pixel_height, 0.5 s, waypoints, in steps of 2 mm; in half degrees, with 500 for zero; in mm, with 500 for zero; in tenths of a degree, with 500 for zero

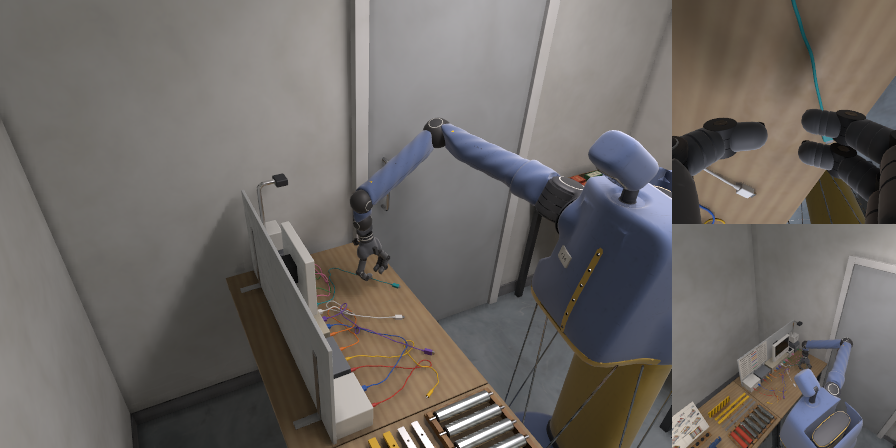R 123 1313 1559, 19 98 -7, 75 -10 65, 27, tips 0 -25 158, 15 24 160, -15 24 160. Base. Camera 1389, -2 56 83, 100 3 0

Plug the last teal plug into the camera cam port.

R393272035496445499499t500500500i500500500m500500500 B500500500
